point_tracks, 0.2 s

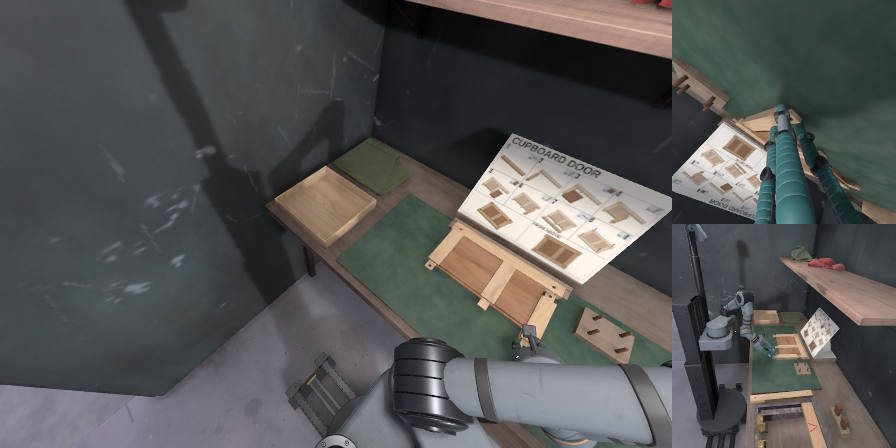R 514 326 669, 49 5 87, -51 82 24, 31. Base. Camera 1590, 0 -60 -80
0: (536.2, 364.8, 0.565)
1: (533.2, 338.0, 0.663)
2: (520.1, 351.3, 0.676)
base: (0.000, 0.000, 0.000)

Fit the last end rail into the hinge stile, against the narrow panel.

0: (535.8, 363.8, 0.566)
1: (531.3, 338.6, 0.666)
2: (521.1, 349.0, 0.676)
